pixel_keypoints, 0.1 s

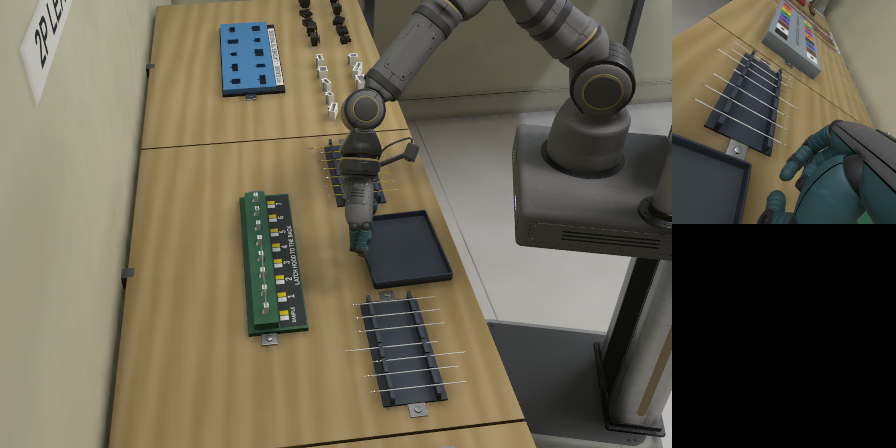R 47 40 1210, 9 79 61, -23 61 -76, 5, tips 14 26 90, 15 51 91, 5 37 62. Base. Camera 1647, 0 -78 -63

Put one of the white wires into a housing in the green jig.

R547484464553568467553581469t500500500i500500500m500500500 B500500500
